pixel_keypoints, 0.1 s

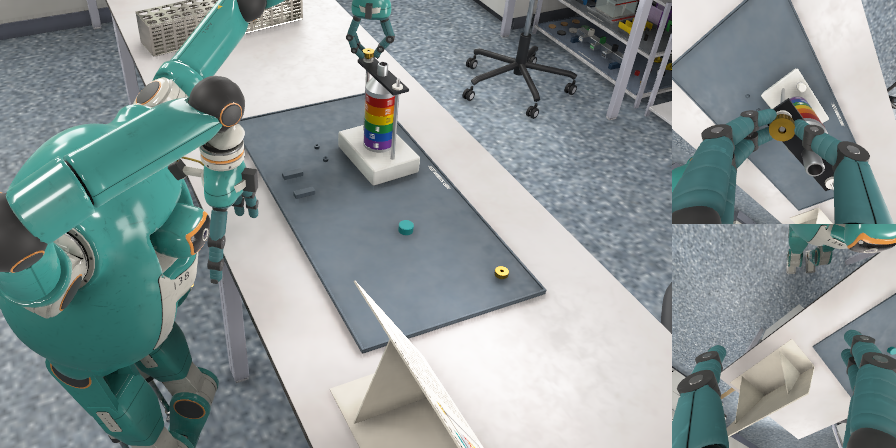R -156 22 1110, -1 76 65, 21 -64 74, 126, tips 0 -75 146, 12 74 147, -12 74 147. L 79 -409 1750, -1 76 65, 98 14 -15, 17, tips 0 18 144, 12 -16 146, -12 -17 146. Base. Camera 1108, 1 -76 -65

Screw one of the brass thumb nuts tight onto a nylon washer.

R389424500380569500410475500 L534170500536244499529239501t500478489i500521491m500516494 B500500500
